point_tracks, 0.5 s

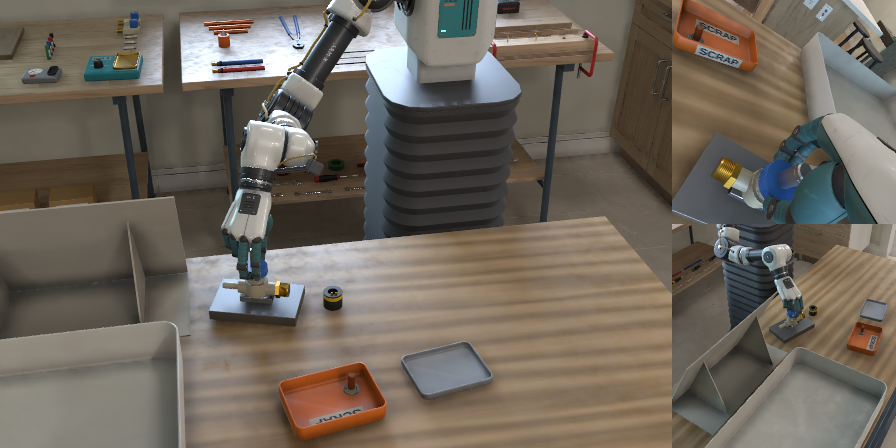R -143 76 1459, -2 85 53, -21 51 -83, 34, tips 15 22 124, 23 71 125, 5 71 125, -10 43 56, -22 42 51. Base. Camera 945, 0 -84 -54
0: (253.6, 207.9, 1.396)
1: (260.0, 256.7, 1.482)
2: (251.3, 273.3, 1.437)
3: (0.015, 0.022, 0.124)
4: (0.023, 0.071, 0.125)
5: (0.005, 0.071, 0.125)
6: (-0.010, 0.043, 0.056)
7: (-0.022, 0.042, 0.051)
base: (0.000, 0.000, 0.000)

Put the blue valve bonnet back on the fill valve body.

0: (253.9, 213.3, 1.402)
1: (259.1, 263.8, 1.481)
2: (252.8, 275.9, 1.449)
3: (0.019, 0.064, 0.106)
4: (0.021, 0.048, 0.117)
5: (0.005, 0.050, 0.116)
7: (-0.021, 0.042, 0.051)
